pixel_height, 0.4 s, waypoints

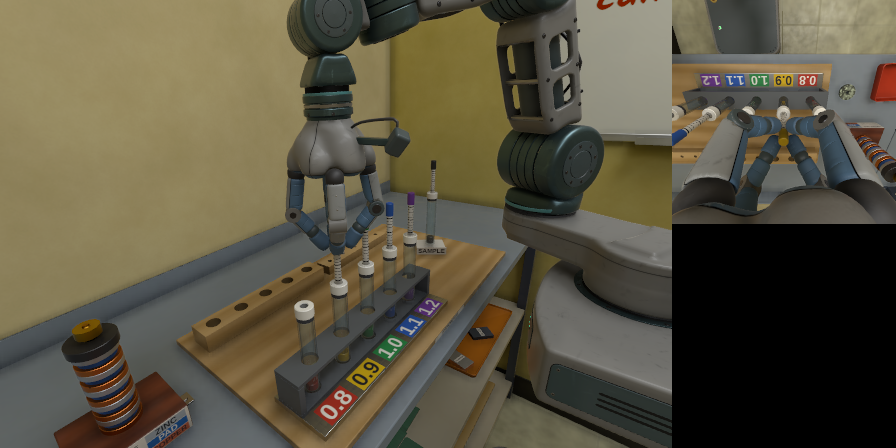R -11 188 428, 0 100 0, -100 0 -8, 15, tips 0 -18 156, 17 0 156, 0 16 155, -17 0 155. Base. Camera 424, -2 36 93, 100 6 0

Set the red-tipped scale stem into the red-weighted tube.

R334230247500500500509t500496501i504500502m500505502r496500502 B499500500
